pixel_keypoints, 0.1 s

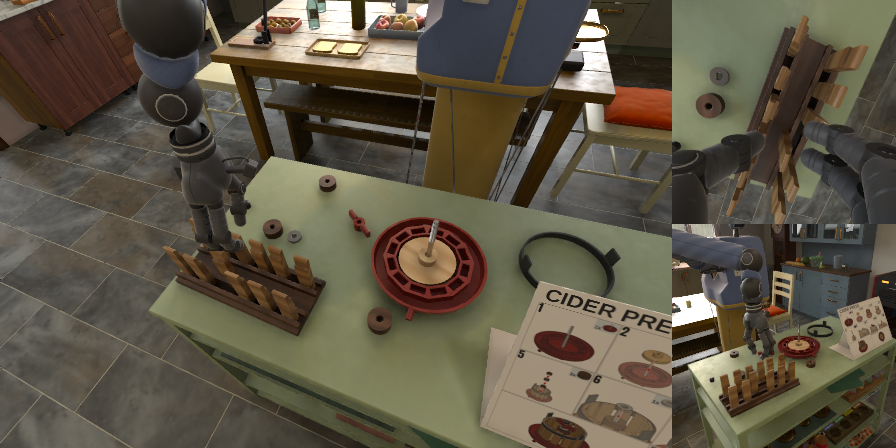R -195 10 620, 9 68 73, -12 73 -67, 37, tips 0 -31 177, 15 29 178, -15 29 178. Camera 652, -9 -64 -77

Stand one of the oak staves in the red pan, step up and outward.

R355445522386500514372530523t500501500i500499500m500500500
